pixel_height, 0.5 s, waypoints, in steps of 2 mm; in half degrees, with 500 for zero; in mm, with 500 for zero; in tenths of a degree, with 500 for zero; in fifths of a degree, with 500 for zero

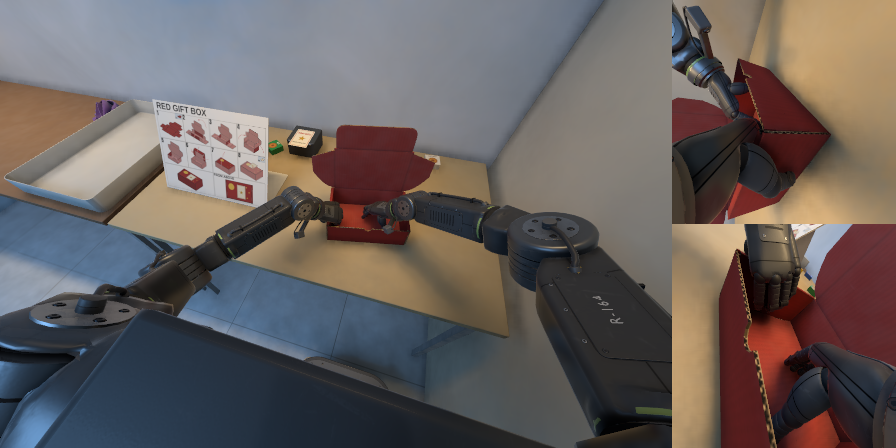R 129 628 454, 1 100 0, -64 0 77, 81, tips 13 -10 103, 18 89 104, 3 89 105, -10 90 102, -24 88 86. L -18 614 462, -9 87 48, -100 -10 -1, 8, tips 9 -28 103, 20 -49 104, 3 -50 105, -11 -50 101, -23 -49 92. Base. Head 16 54. Camera 1422, 0 81 59, 100 0 0

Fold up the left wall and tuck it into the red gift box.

R374227389493501496500t500499500i500499500m496508501r500499500l501499501 L329213417481502494520t503510501i498491501m500491500r500491501l500488500 B500500500
